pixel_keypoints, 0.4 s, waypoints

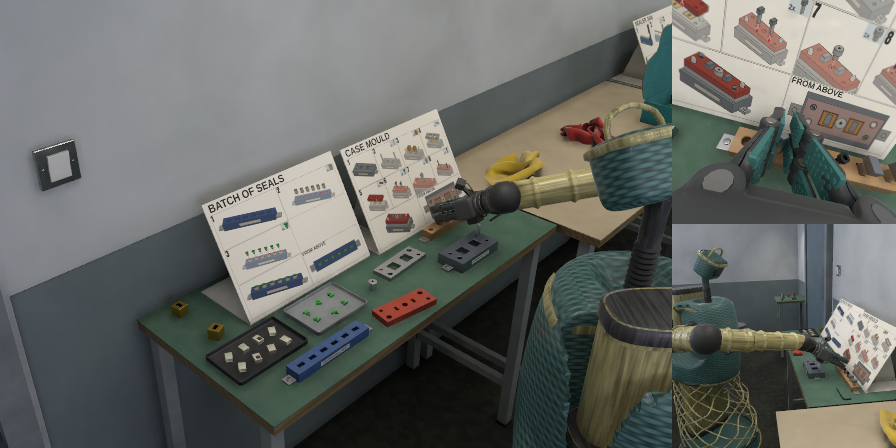R 295 -32 2040, -61 15 78, 70 -36 62, 10. Base. Camera 1058, 0 -86 -50

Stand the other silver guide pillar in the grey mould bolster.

R635457493601471494606468491 B500500500
